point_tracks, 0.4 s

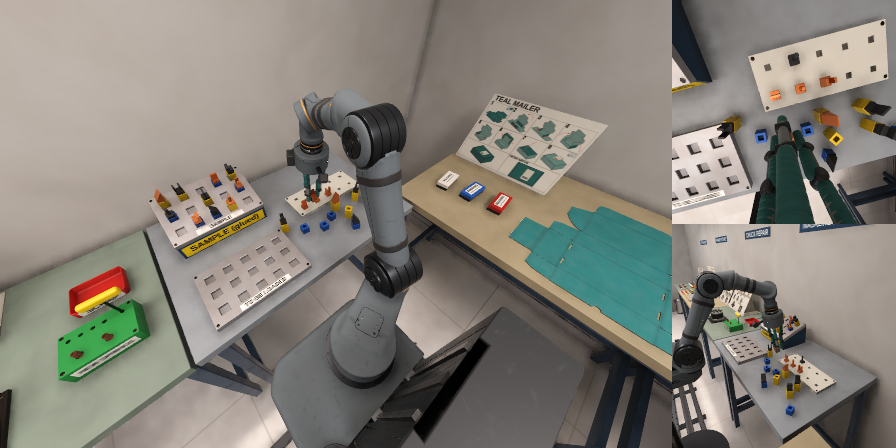R -87 -106 792, -10 55 83, 38 -75 54, 26. Base. Camera 653, 0 -66 -75
0: (310.4, 167.3, 0.693)
1: (307.4, 197.6, 0.780)
2: (313.1, 188.7, 0.805)
base: (0.000, 0.000, 0.000)

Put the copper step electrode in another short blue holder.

0: (322.2, 185.2, 0.690)
1: (318.4, 212.7, 0.779)
2: (322.9, 205.3, 0.799)
